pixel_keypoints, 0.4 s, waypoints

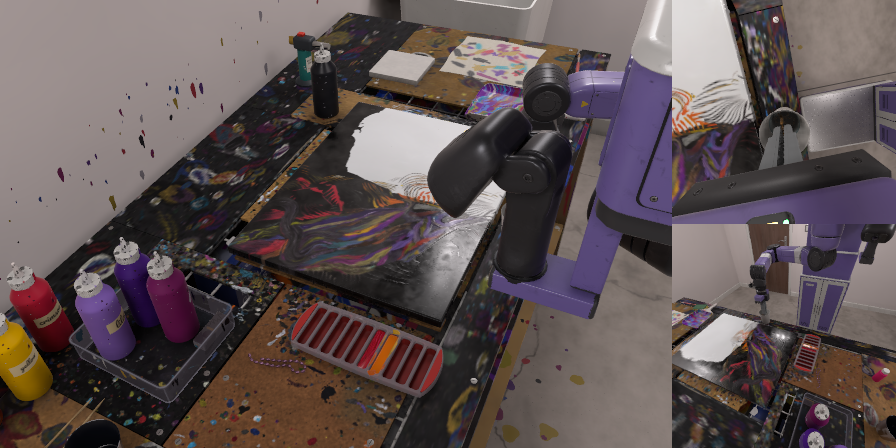R 358 -22 1174, 5 74 67, 90 25 -35, 5. Camera 880, -5 -74 -67

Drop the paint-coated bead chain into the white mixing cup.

R691422515673492515690498513
